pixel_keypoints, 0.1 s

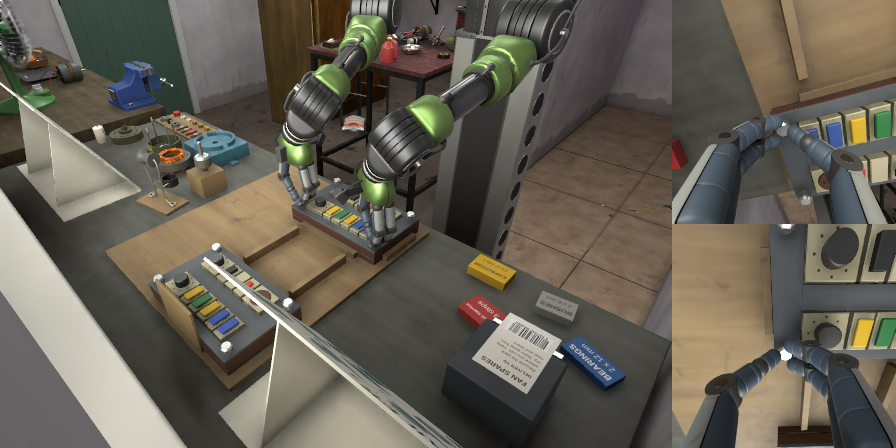R -83 -62 922, 4 82 57, 78 34 -53, 4, tips 0 -12 146, 12 9 146, -12 10 146. L 73 22 798, 3 82 58, -42 -51 75, 5, tips 0 12 146, 12 -10 147, -12 -9 146. Base. Camera 558, -3 -81 -59

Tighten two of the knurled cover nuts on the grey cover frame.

R458385501461453509464463497t500500500i500503501m500501500 L539437501538510506536524499t500499500i500500500m500498501 B500500500
